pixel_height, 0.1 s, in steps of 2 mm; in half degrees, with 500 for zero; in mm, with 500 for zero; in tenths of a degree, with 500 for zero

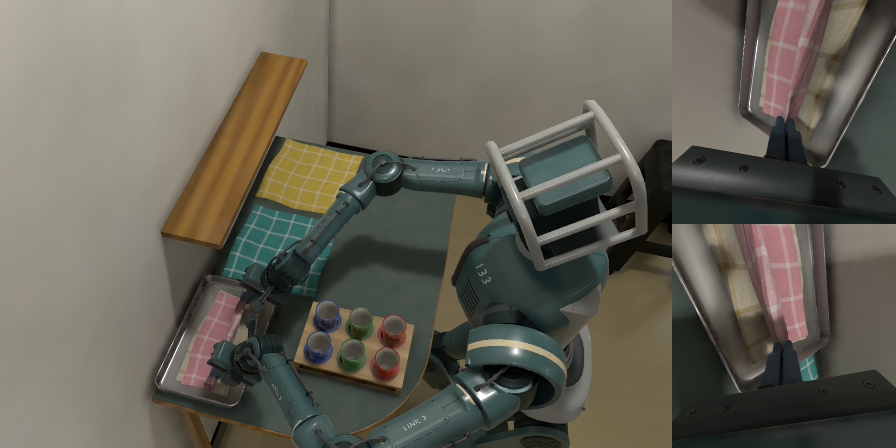R -188 1246 766, -56 81 14, -79 -58 19, 2. L -236 1244 571, -57 81 15, 79 59 -19, 2. Base. Camera 2064, 2 78 62, 100 -2 0

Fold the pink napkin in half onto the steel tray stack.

R250299404499500495498 L221374405499500495498 B500500500
